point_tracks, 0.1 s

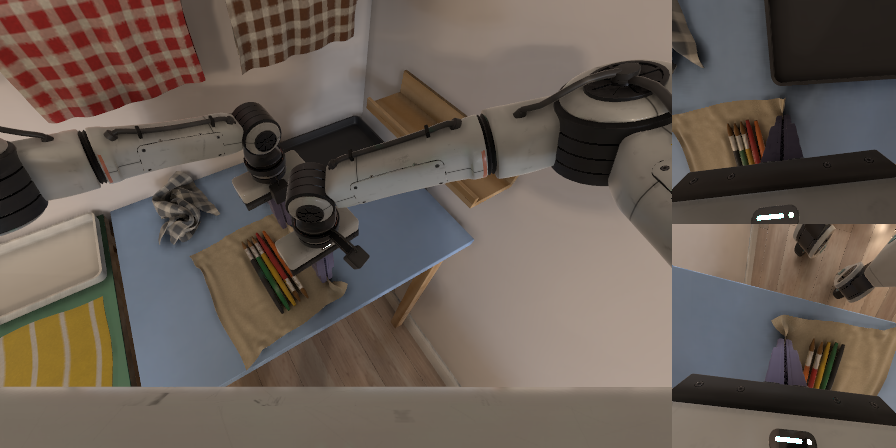R -24 100 597, 3 54 84, -82 50 -29, 2. L -116 -8 670, 2 53 85, 82 -49 29, 2. Base. Head 0 56. Camera 569, 0 -56 -83
0: (318.7, 243.9, 0.496)
1: (327.7, 269.5, 0.600)
2: (318.5, 275.5, 0.593)
10: (272.9, 185.8, 0.568)
11: (287.7, 217.2, 0.673)
12: (279.2, 222.0, 0.667)
base: (0.000, 0.000, 0.000)
head: (0.000, 0.976)

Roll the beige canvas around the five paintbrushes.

0: (325.7, 241.0, 0.499)
1: (334.6, 265.9, 0.604)
2: (325.3, 272.1, 0.598)
10: (278.6, 183.3, 0.571)
11: (294.2, 213.9, 0.677)
12: (285.3, 219.1, 0.671)
